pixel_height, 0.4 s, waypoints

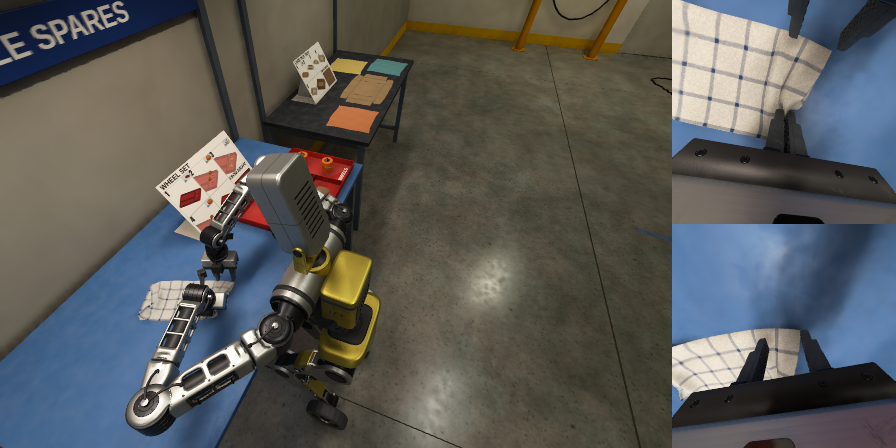R -402 964 619, -5 100 -7, 100 5 4, 45. L -415 981 514, -9 94 33, 100 8 5, 4. Base. Camera 1005, 0 74 68, 100 0 0

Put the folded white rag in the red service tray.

R228279026500499500500 L215305024500500500501 B500500500
